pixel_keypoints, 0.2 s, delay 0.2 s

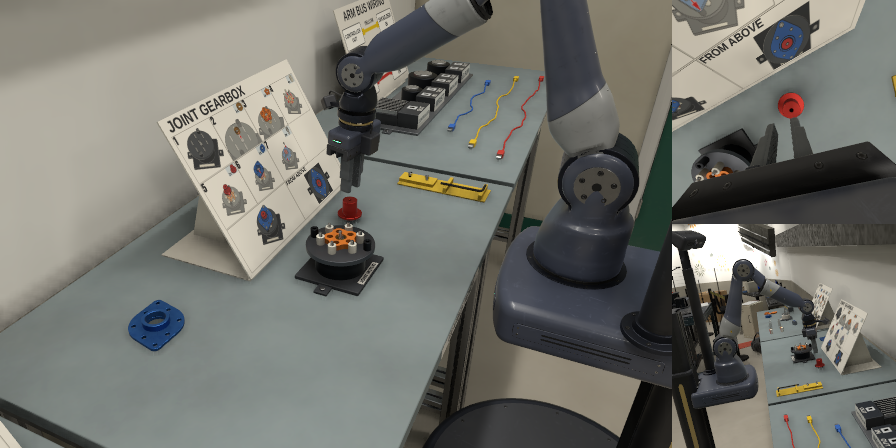R 28 -80 1109, -6 84 54, 58 -41 70, 21. Base. Camera 584, 0 -86 -51

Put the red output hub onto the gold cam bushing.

R514356526507446524521436520 B500500500
